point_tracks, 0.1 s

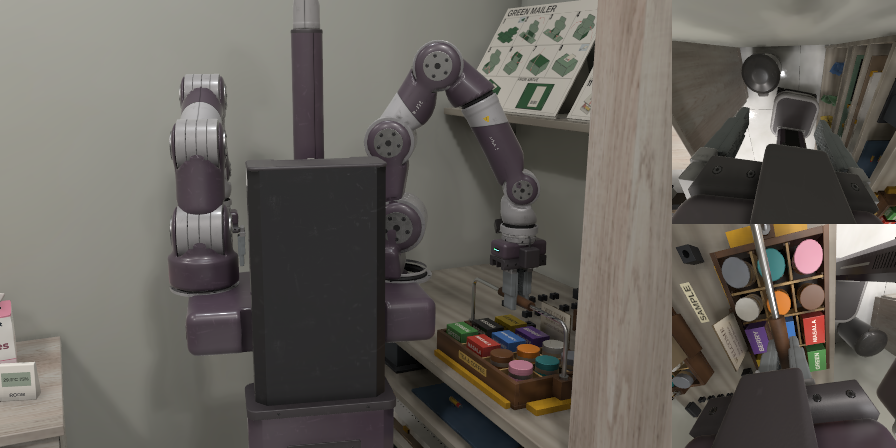R 348 150 1396, 1 98 21, -94 9 -34, 17. L -280 90 1744, 1 98 22, 99 -4 15, 94. Base. Camera 605, -1 -97 -22
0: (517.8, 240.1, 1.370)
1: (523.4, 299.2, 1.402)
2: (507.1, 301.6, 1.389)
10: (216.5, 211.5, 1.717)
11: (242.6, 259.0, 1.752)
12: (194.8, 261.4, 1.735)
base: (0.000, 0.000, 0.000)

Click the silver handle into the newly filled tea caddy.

0: (518.2, 239.0, 1.369)
1: (519.7, 298.8, 1.398)
2: (510.8, 300.0, 1.391)
10: (216.3, 211.6, 1.717)
11: (242.4, 259.0, 1.752)
12: (194.7, 261.5, 1.735)
